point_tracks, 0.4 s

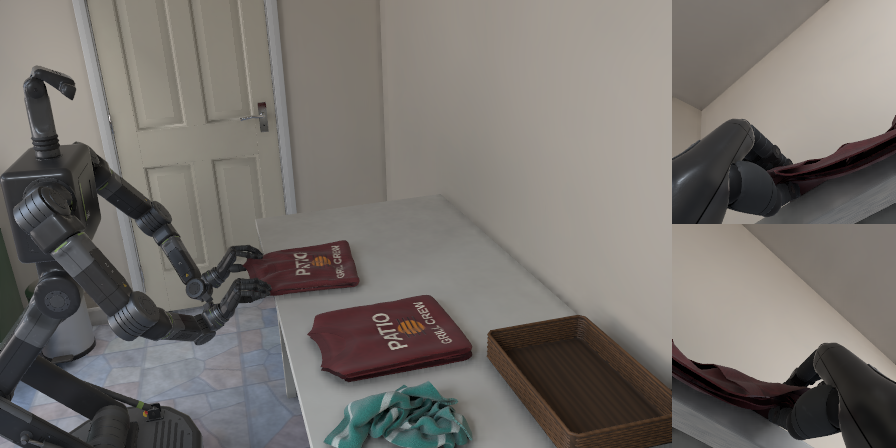R -204 190 1825, 98 -7 18, 0 -93 -37, 2, tips 15 35 126, 17 53 126, 6 52 127, -13 47 121, -28 49 109. L -251 110 2029, 98 -6 18, 0 93 37, 2, tips 16 -35 125, 22 -52 126, 2 -52 127, -12 -47 122, -28 -49 110. Base. Camera 1667, -7 -92 -38
0: (223.3, 291.8, 1.804)
1: (265.2, 291.6, 1.829)
2: (264.9, 284.8, 1.821)
3: (0.015, 0.035, 0.126)
4: (0.017, 0.053, 0.126)
5: (0.006, 0.052, 0.127)
6: (-0.013, 0.047, 0.121)
7: (-0.028, 0.049, 0.109)
10: (219.8, 259.8, 2.007)
11: (257.5, 260.1, 2.033)
12: (257.3, 253.9, 2.025)
13: (0.016, -0.035, 0.125)
14: (0.022, -0.052, 0.126)
15: (0.002, -0.052, 0.127)
16: (-0.012, -0.047, 0.122)
17: (-0.028, -0.049, 0.110)
base: (0.000, 0.000, 0.000)

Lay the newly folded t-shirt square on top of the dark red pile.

0: (223.2, 286.5, 1.795)
1: (265.1, 288.2, 1.823)
2: (265.3, 282.0, 1.816)
3: (0.019, 0.071, 0.109)
4: (0.020, 0.035, 0.118)
5: (0.005, 0.039, 0.121)
10: (219.9, 254.4, 2.002)
11: (257.5, 256.5, 2.029)
12: (257.6, 250.9, 2.022)
13: (0.019, -0.071, 0.108)
14: (0.018, -0.030, 0.116)
15: (0.005, -0.041, 0.121)
16: (-0.012, -0.048, 0.122)
